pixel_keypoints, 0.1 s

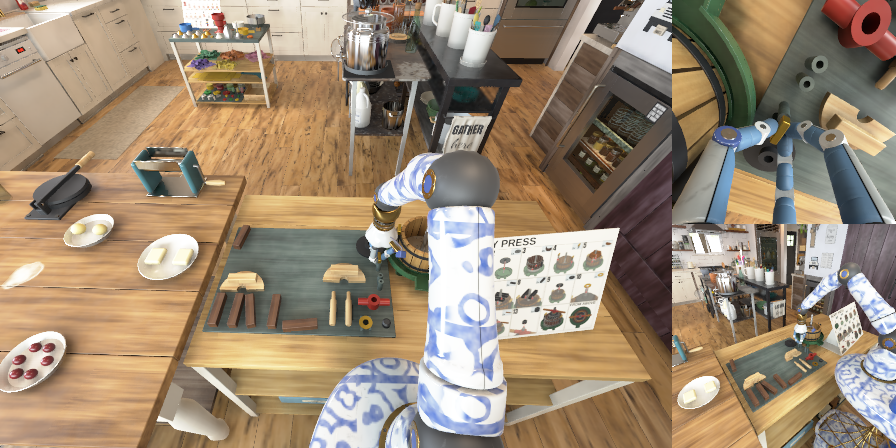R 131 101 898, 0 68 74, -100 -2 2, 7, tips 0 -16 147, 7 6 145, -8 6 145. Base. Camera 796, 0 -68 -74

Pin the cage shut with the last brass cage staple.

R545508497548546497534545498t500529481i472481474m529481473 B500500500
